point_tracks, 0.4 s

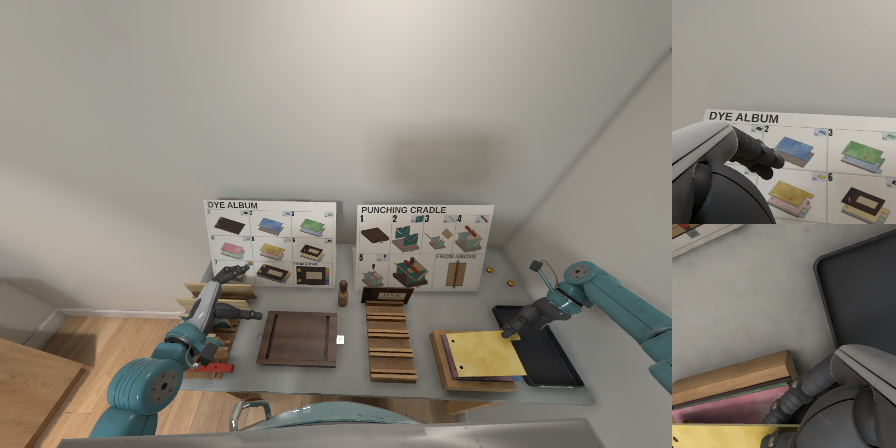R 435 284 573, -85 51 -12, 27 62 73, 0, tips 15 41 124, 23 54 125, 7 53 126. L -202 159 525, 58 7 81, 42 82 -38, 96, tips 15 12 123, 21 -106 124, 4 -106 125. Base. Camera 716, 0 -70 -72
0: (540.2, 308.0, 0.587)
1: (506.2, 332.8, 0.566)
2: (504.0, 334.8, 0.580)
3: (0.015, 0.041, 0.124)
4: (0.023, 0.054, 0.125)
5: (0.007, 0.053, 0.126)
10: (192.7, 301.4, 0.428)
11: (256.1, 315.0, 0.503)
12: (242.4, 268.4, 0.547)
13: (0.015, 0.012, 0.123)
14: (0.021, -0.106, 0.124)
15: (0.004, -0.106, 0.125)
base: (0.000, 0.000, 0.000)

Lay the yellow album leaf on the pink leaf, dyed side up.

0: (536.7, 310.1, 0.597)
1: (503.1, 334.4, 0.576)
2: (500.9, 336.3, 0.590)
3: (0.016, 0.058, 0.117)
4: (0.022, 0.047, 0.122)
5: (0.005, 0.044, 0.121)
10: (192.7, 301.4, 0.428)
11: (256.1, 314.9, 0.503)
12: (242.4, 268.4, 0.547)
